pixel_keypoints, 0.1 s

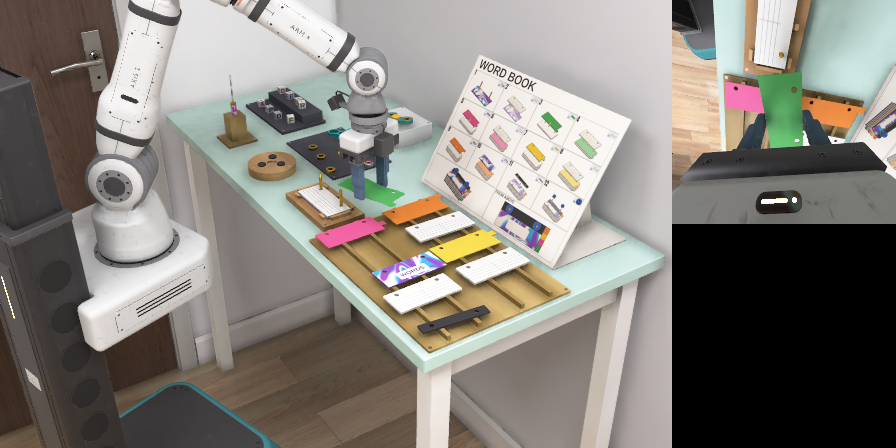R 65 -70 1513, 5 86 51, 69 -40 60, 52. Base. Camera 810, -4 -86 -51

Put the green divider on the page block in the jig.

R508341525496435529523421520 B500500500
